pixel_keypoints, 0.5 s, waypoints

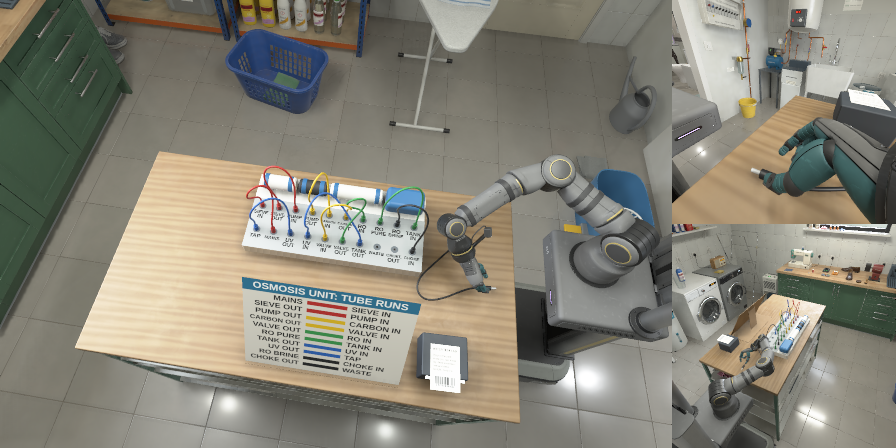R 434 170 1203, 62 38 68, -6 89 -45, 17, tips 13 18 104, 13 61 105, 5 36 62. Base. Camera 1191, 2 -45 -89

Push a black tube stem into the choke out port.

R622576543646582527647603524t500500500i500500500m500500500 B500500500
